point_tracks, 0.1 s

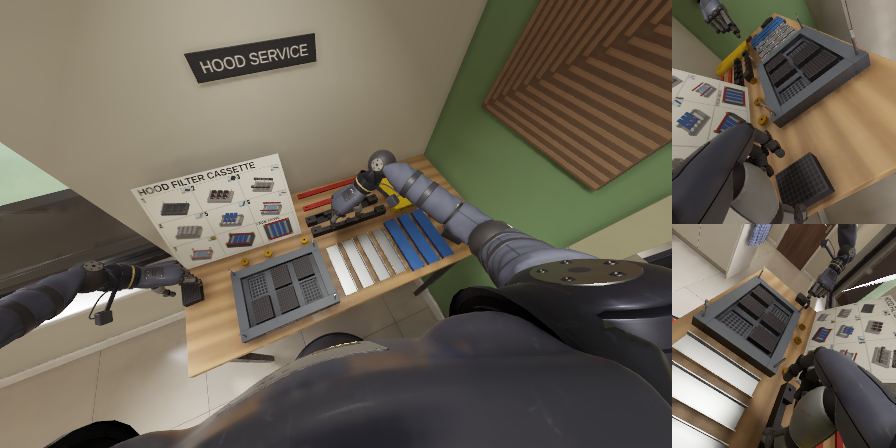R 29 -8 722, 0 53 85, -93 32 -20, 42, tips 15 8 124, 15 86 125, 6 44 74, -10 40 66, -22 39 60. L -465 199 692, 0 53 85, -91 35 -22, 42, tips 15 -7 124, 15 -86 125, 6 -44 74, -10 -40 66, -21 -39 59. Base. Head -18 58. Camera 746, 0 -53 -85
0: (345.5, 197.3, 0.620)
1: (352.8, 217.5, 0.728)
2: (335.2, 223.7, 0.715)
3: (0.015, 0.008, 0.124)
4: (0.015, 0.086, 0.125)
5: (0.006, 0.044, 0.074)
6: (-0.010, 0.040, 0.066)
7: (-0.022, 0.039, 0.060)
10: (158.5, 274.1, 0.590)
11: (173.8, 291.6, 0.685)
12: (195.1, 283.2, 0.699)
13: (0.015, -0.007, 0.124)
14: (0.015, -0.086, 0.125)
15: (0.006, -0.044, 0.074)
16: (-0.010, -0.040, 0.066)
17: (-0.021, -0.039, 0.059)
base: (0.000, 0.000, 0.000)
head: (-0.315, 1.013)

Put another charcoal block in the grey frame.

0: (345.5, 197.3, 0.620)
1: (352.7, 217.5, 0.728)
2: (335.2, 223.6, 0.716)
4: (0.015, 0.085, 0.125)
5: (0.006, 0.044, 0.075)
6: (-0.010, 0.041, 0.066)
7: (-0.021, 0.039, 0.060)
10: (159.8, 274.8, 0.595)
11: (174.7, 292.0, 0.689)
12: (196.0, 283.7, 0.703)
13: (0.015, -0.008, 0.124)
17: (-0.021, -0.039, 0.060)
head: (-0.318, 1.011)
